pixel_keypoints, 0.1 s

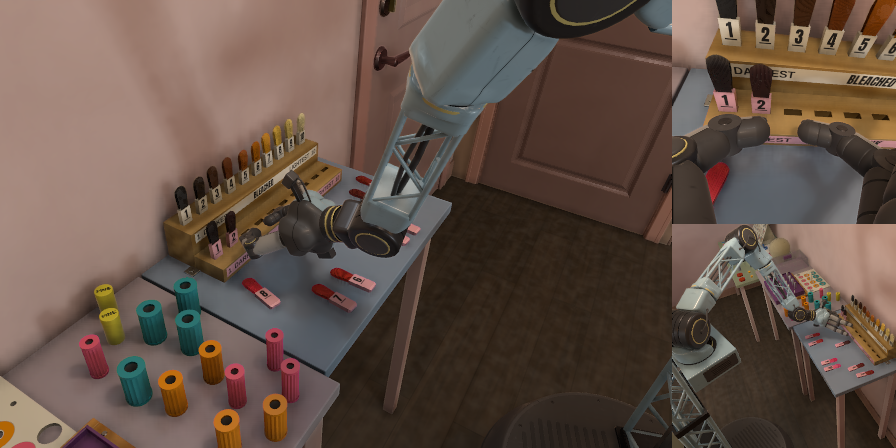R -141 6 960, -76 3 65, 54 -54 65, 24, tips 0 -25 158, 30 121 160, 0 22 160, -30 117 164. Camera 1464, 5 -80 -60

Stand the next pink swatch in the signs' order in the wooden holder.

R479480502429510507445489511t500500500i500504497m500500500r500509492
